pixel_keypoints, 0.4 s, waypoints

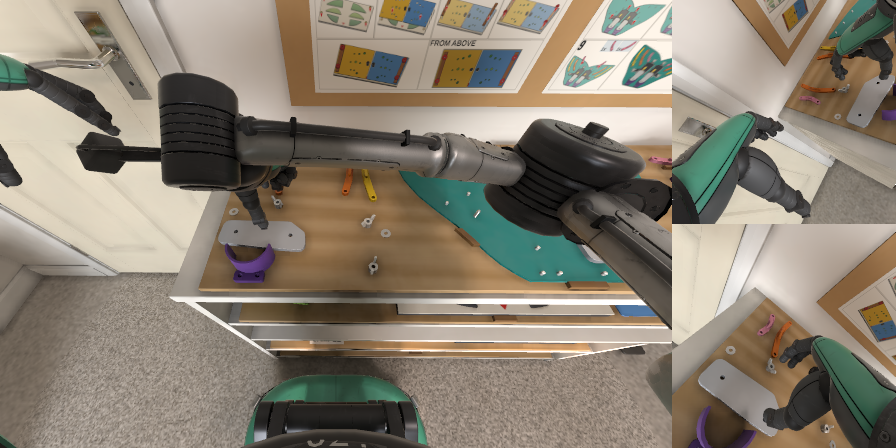R -112 -38 395, 1 56 83, -3 -83 56, 68, tips 15 6 124, 24 88 125, 6 89 126, -10 40 66, -21 39 60. L -348 -95 313, 0 57 82, -53 69 -49, 96, tips 15 12 123, 21 -106 124, 4 -106 125, -13 -107 122, -28 -104 102. Base. Head 0 43. Camera 392, 0 -58 -82

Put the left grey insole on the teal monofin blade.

R400438619417540599429481582i500500500m500500500l500500500 L122218499 B500500500 E500499
